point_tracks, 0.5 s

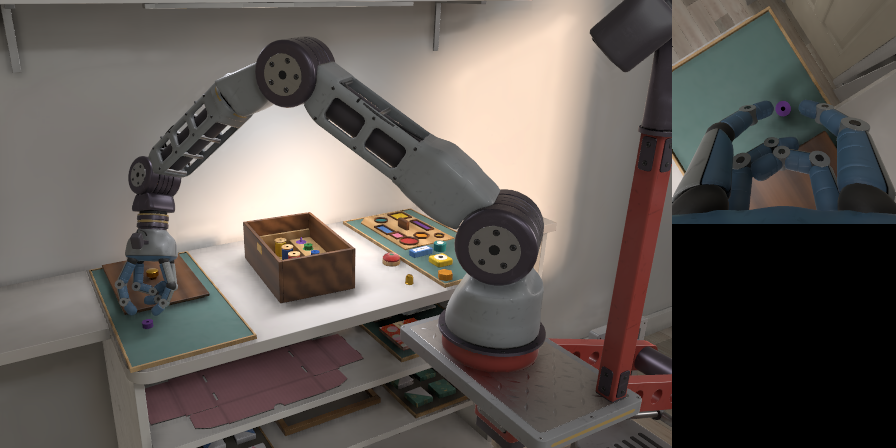R -358 159 1180, -2 100 -9, -100 -2 3, 27, tips 19 -19 146, 18 25 147, -18 -20 98, -18 8 127. Base. Camera 601, 0 -94 -35
0: (150.9, 243.7, 1.191)
1: (160.3, 306.6, 1.179)
2: (135.9, 306.1, 1.181)
3: (0.019, -0.019, 0.146)
4: (0.018, 0.025, 0.147)
5: (-0.018, -0.020, 0.098)
6: (-0.018, 0.008, 0.127)
base: (0.000, 0.000, 0.000)

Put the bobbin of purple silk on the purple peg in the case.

0: (152.1, 253.6, 1.197)
1: (161.5, 316.2, 1.185)
2: (137.2, 315.7, 1.187)
3: (0.019, -0.018, 0.146)
4: (0.018, 0.025, 0.146)
5: (-0.018, -0.022, 0.097)
6: (-0.018, 0.013, 0.123)
